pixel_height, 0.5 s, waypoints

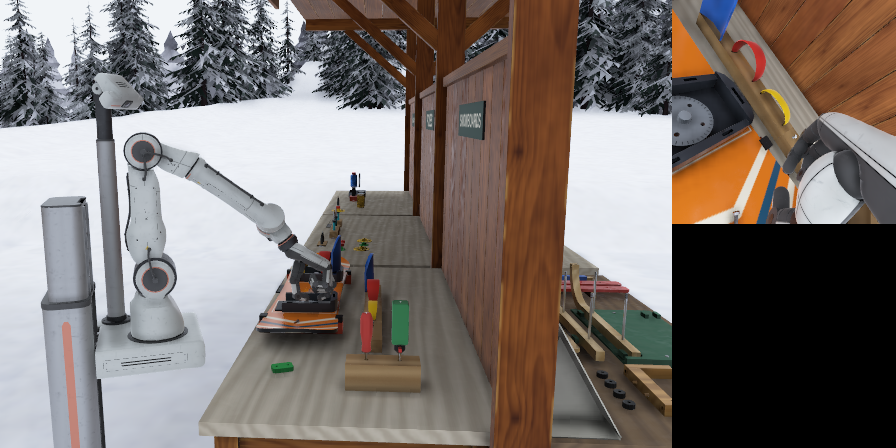R -70 558 1817, 2 99 -15, 96 2 27, 10, tips 24 44 155, 25 89 157, 9 61 105, -14 57 94, -30 56 84. Base. Camera 677, 0 17 99, 100 0 0

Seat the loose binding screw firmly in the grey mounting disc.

R307308098479537500499t500500500i500500500m499500500r500500500l500500500 B500500500
